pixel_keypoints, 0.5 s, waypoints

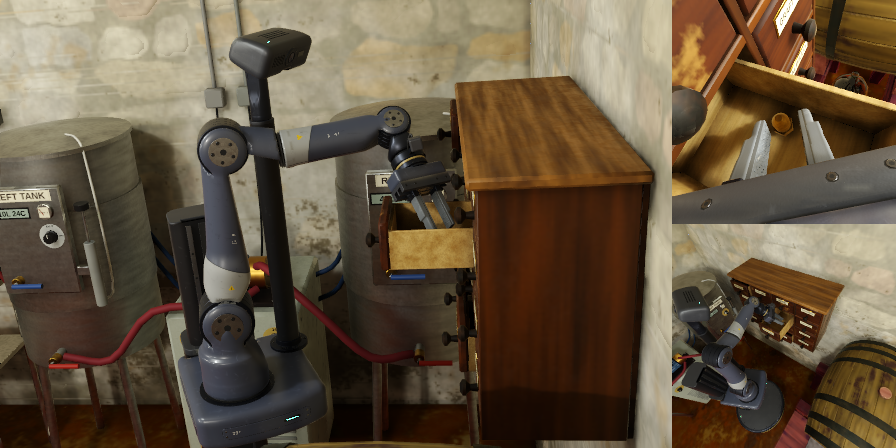R 196 0 1438, 38 86 -35, -87 21 -44, 31. Camera 1860, -9 -93 -36

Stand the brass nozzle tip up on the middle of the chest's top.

R583445499623518498601528498
